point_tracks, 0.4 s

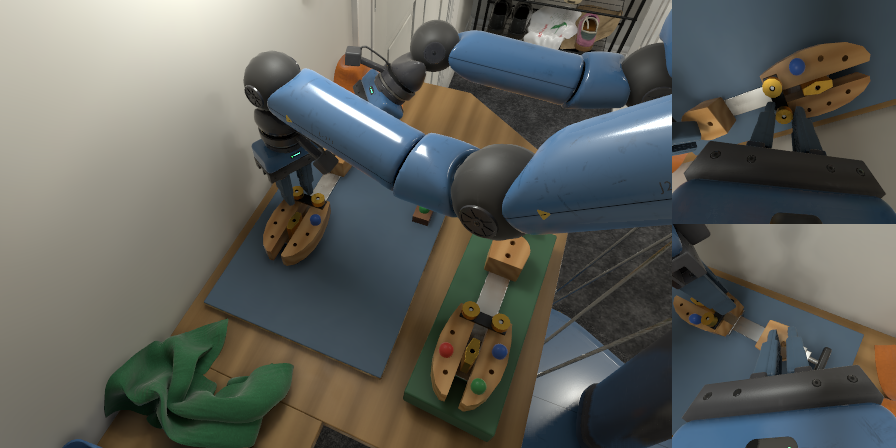R 7 -155 842, -65 53 54, -18 -80 57, 13. L -66 -57 789, 7 57 82, -82 50 -28, 26. Base. Camera 672, -6 -57 -82
0: (386.2, 91.1, 0.777)
1: (340.4, 143.1, 0.832)
2: (336.9, 130.2, 0.851)
10: (284.6, 138.0, 0.691)
11: (284.0, 196.0, 0.782)
12: (307.3, 182.8, 0.795)
base: (0.000, 0.000, 0.000)

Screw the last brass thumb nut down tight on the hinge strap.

0: (386.1, 92.7, 0.780)
1: (340.9, 144.7, 0.836)
2: (337.4, 131.9, 0.855)
10: (284.5, 138.4, 0.691)
11: (293.6, 200.4, 0.776)
12: (297.3, 178.9, 0.802)
